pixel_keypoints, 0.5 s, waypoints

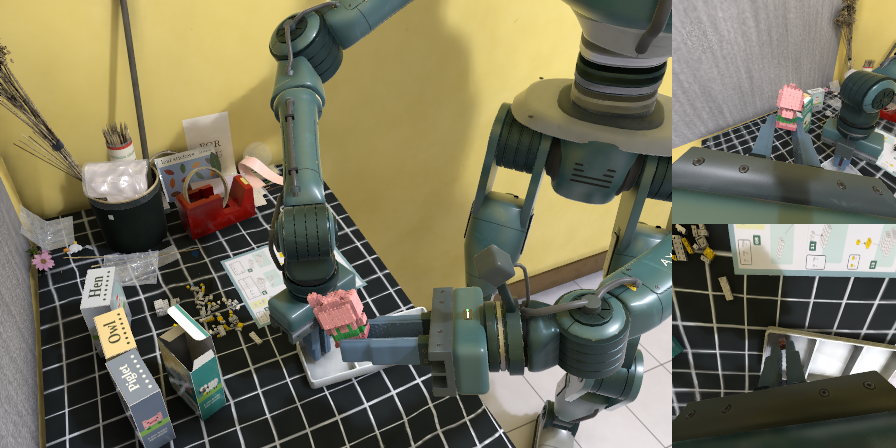R -24 170 801, 5 77 64, 73 -46 50, 7. L 20 112 558, -97 8 24, 19 -38 90, 24. Camera 665, 0 -77 -64

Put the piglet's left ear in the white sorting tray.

R476593503470697498493671507 L647666500521663481518680519
